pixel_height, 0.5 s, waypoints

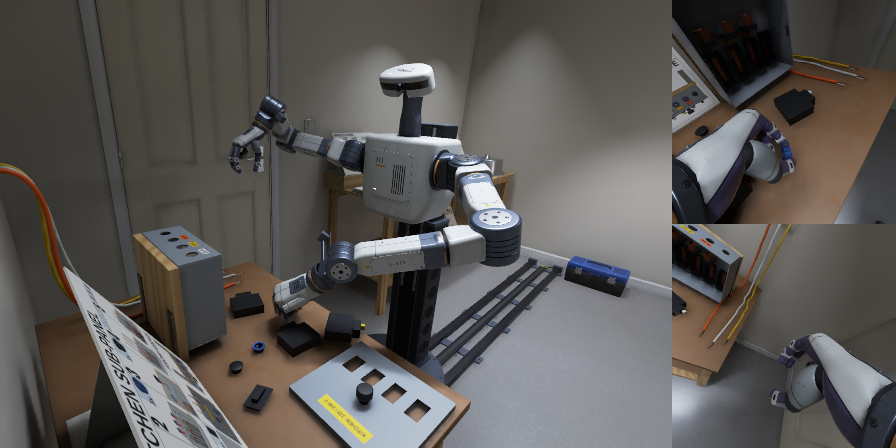R -292 197 1139, 0 100 0, -83 0 -56, 42, tips 15 18 125, 23 76 126, 6 76 126, -10 40 66, -22 39 59. L -99 478 733, -11 90 42, 97 0 25, 8, tips 15 -30 124, 16 -62 125, 7 -44 68, -10 -41 61, -21 -41 55. Base. Camera 497, 1 32 95, 100 -4 0

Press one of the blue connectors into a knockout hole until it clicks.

R246167300500500500501t500500500m500500500r500500500l501500500 L287305029463500489492t500496499i501505499m500500500r500500500l500500500 B500500500
